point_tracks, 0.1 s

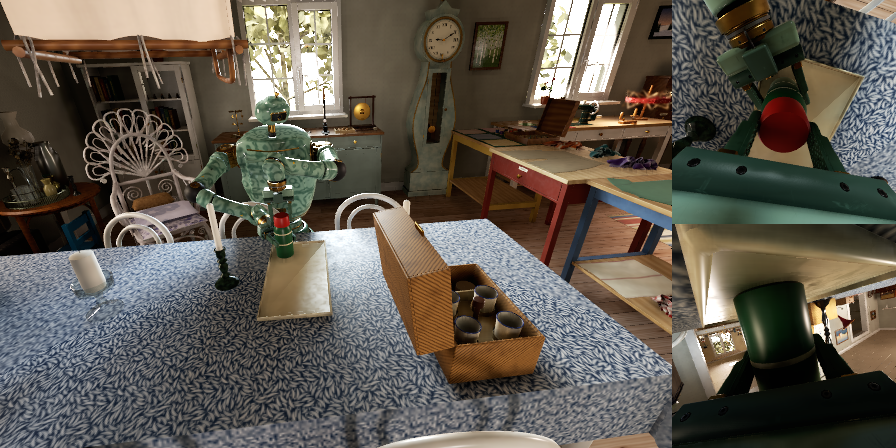R -202 67 1263, 66 50 -55, 74 -32 60, 69. L -212 -24 1226, 4 90 43, 99 -8 9, 59. Base. Camera 683, -3 -90 -44
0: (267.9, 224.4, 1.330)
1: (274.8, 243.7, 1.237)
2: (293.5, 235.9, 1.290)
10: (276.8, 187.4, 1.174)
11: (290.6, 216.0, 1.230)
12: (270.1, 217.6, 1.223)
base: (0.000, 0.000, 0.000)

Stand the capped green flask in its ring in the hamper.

0: (267.7, 224.2, 1.330)
1: (275.9, 242.8, 1.240)
2: (292.4, 235.9, 1.288)
10: (276.8, 187.6, 1.174)
11: (289.4, 216.4, 1.228)
12: (271.4, 217.6, 1.224)
